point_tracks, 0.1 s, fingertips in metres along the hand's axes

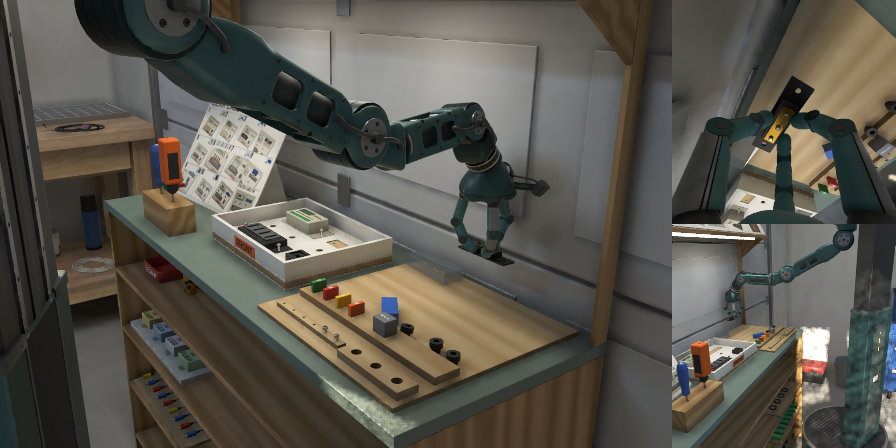R 266 41 1220, 1 95 32, -83 18 -52, 24, tips 0 -24 153, 16 9 151, -16 9 150. Base. Camera 1389, -1 -95 -32
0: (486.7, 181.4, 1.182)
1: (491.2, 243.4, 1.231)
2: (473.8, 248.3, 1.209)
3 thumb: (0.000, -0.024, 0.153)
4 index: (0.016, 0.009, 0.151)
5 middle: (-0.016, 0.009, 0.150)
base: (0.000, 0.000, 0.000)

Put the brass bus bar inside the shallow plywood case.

0: (487.5, 170.3, 1.176)
1: (489.0, 233.9, 1.221)
2: (477.5, 237.0, 1.206)
3 thumb: (0.000, -0.011, 0.148)
4 index: (0.013, 0.001, 0.148)
5 middle: (-0.014, 0.001, 0.147)
